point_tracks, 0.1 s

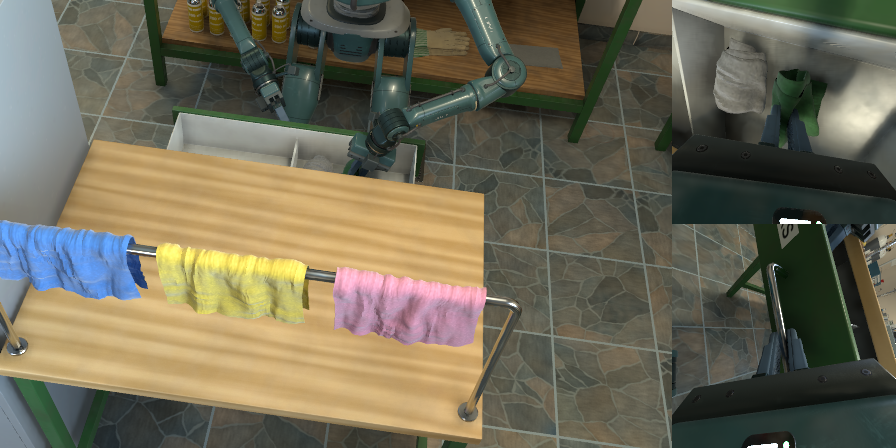R -125 -254 2101, 46 89 -6, -1 -7 -100, 12. L 49 -126 1994, -41 52 75, 90 34 26, 11. Base. Camera 2210, 7 -61 -79
0: (268.3, 89.2, 2.108)
1: (288.9, 129.5, 2.117)
2: (288.1, 127.3, 2.085)
10: (375.5, 145.5, 1.904)
11: (359.6, 175.6, 1.998)
12: (348.6, 171.1, 1.990)
base: (0.000, 0.000, 0.000)

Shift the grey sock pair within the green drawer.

0: (268.3, 89.2, 2.108)
1: (288.8, 129.1, 2.111)
2: (288.3, 127.7, 2.091)
10: (373.8, 145.5, 1.905)
11: (356.4, 175.0, 1.998)
12: (347.2, 171.2, 1.991)
